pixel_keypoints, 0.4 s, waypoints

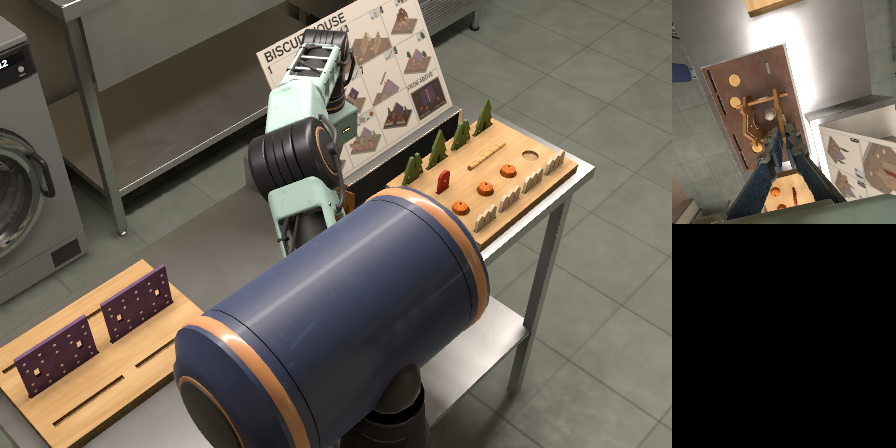R -17 -70 1499, 0 70 71, -70 -51 51, 7. Base. Camera 1196, 0 -71 -70

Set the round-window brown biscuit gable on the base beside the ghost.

R489369505496454504484440506 B500500500
